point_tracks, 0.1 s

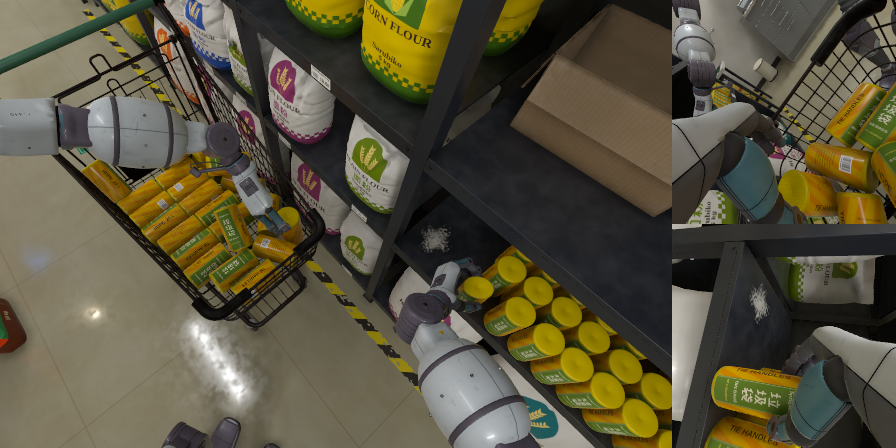R 350 170 885, 83 31 47, 8 -88 46, 50, tips 21 21 153, 30 93 155, 6 91 154. L -183 -31 989, 25 30 92, -53 -76 39, 96, tips 21 0 153, 30 -117 155, 6 -116 155. Base. Camera 1675, 2 -46 -89
0: (440.0, 278.6, 0.828)
1: (473.7, 303.5, 0.868)
2: (470.8, 276.7, 0.901)
3: (0.021, 0.021, 0.153)
4: (0.030, 0.093, 0.155)
5: (0.006, 0.091, 0.154)
10: (251.0, 196.3, 0.878)
11: (261.7, 197.3, 1.011)
12: (280.2, 227.6, 0.966)
13: (0.021, 0.000, 0.153)
14: (0.030, -0.117, 0.155)
15: (0.006, -0.116, 0.155)
base: (0.000, 0.000, 0.000)

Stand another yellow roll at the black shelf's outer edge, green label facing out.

0: (439.4, 278.5, 0.828)
1: (472.8, 300.2, 0.872)
2: (470.5, 279.3, 0.897)
3: (0.023, 0.045, 0.149)
4: (0.029, 0.077, 0.151)
5: (0.006, 0.084, 0.152)
10: (251.0, 196.2, 0.878)
11: (261.7, 197.3, 1.011)
12: (280.2, 227.5, 0.966)
15: (0.006, -0.117, 0.155)
